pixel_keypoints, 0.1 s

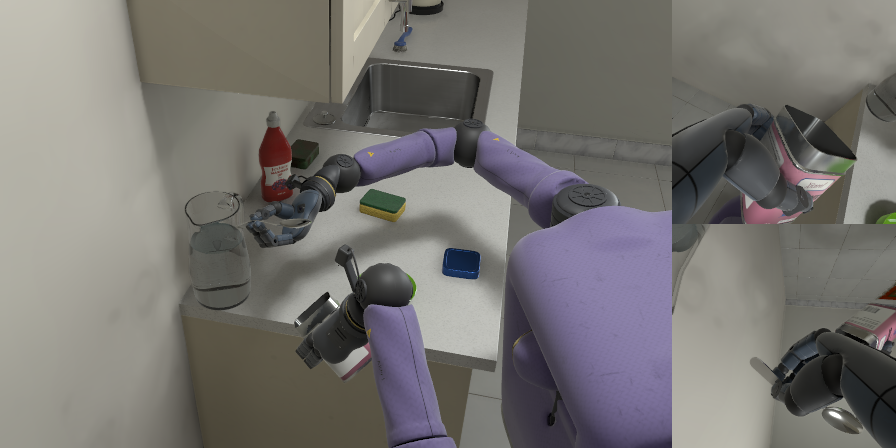R -130 -3 1147, -75 -6 -66, 4 99 -13, 0, tips 17 35 104, 26 46 105, 7 46 105. L -2 170 1072, 11 18 98, 74 -67 4, 67, tips 16 0 106, 26 -83 106, 7 -83 106. Camera 929, 0 -81 -58

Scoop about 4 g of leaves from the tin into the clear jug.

R468498504417493497417511499t502520490i500485492m500487491 L482657497515638494482689496t502466497i500527497m500515500
